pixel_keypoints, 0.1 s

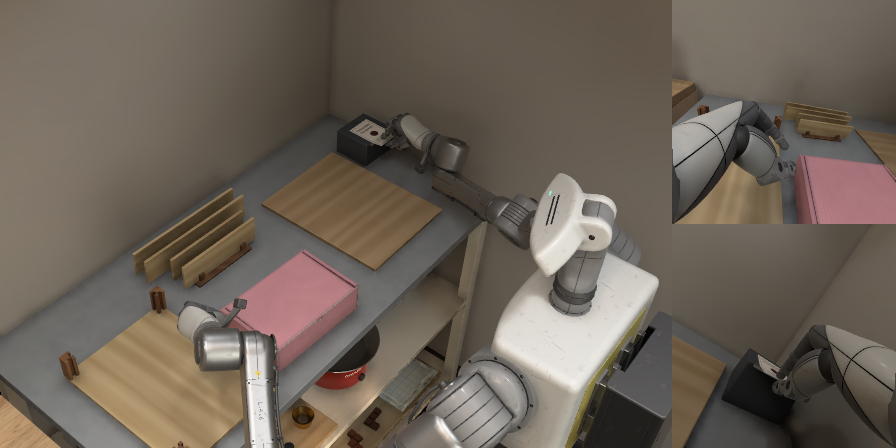R 141 -239 2385, -50 16 85, -45 -89 -10, 0, tips 16 38 135, 18 58 136, 7 47 79, -11 44 71. L -243 187 1766, 30 6 95, 89 33 -30, 10, tips 16 -32 134, 17 -70 136, 7 -47 80, -11 -43 71. Base. Camera 1501, 4 -74 -67

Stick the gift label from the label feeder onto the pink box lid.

R574350497551371497548361497t501510497i501490497m500500497r500500498 L355637500389639500375629501t500500500i500500500m500500500r500500500
